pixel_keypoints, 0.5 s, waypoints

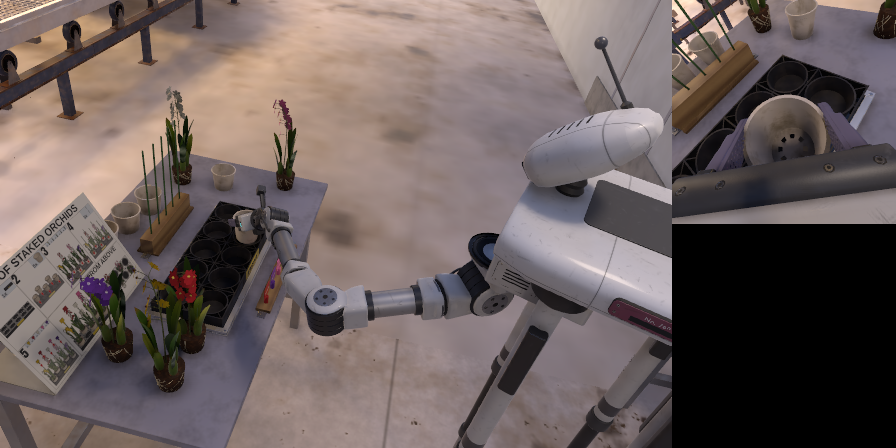R -283 -17 1588, -52 -2 85, 83 -26 50, 80. Base. Camera 1107, 13 -78 -61

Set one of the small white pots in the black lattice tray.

R413517463384522466412510464
